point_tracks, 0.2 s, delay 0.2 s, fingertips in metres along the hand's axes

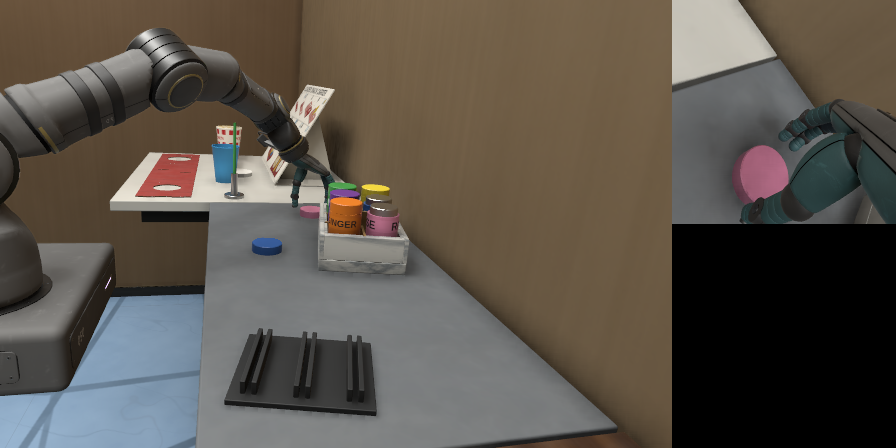R -53 -49 1062, -7 96 28, 91 -5 42, 64, tips 13 1 105, 18 77 105, 3 78 105. Base. Camera 293, 7 -95 -29
0: (314.5, 146.2, 1.028)
1: (293.0, 201.5, 1.044)
2: (328.5, 200.3, 1.079)
3 thumb: (0.013, 0.001, 0.105)
4 index: (0.018, 0.077, 0.105)
5 middle: (0.003, 0.078, 0.105)
base: (0.000, 0.000, 0.000)

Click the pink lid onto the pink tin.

0: (314.2, 153.9, 1.032)
1: (295.7, 208.7, 1.051)
2: (325.4, 207.5, 1.081)
3 thumb: (0.013, 0.008, 0.105)
4 index: (0.018, 0.070, 0.105)
5 middle: (0.004, 0.070, 0.105)
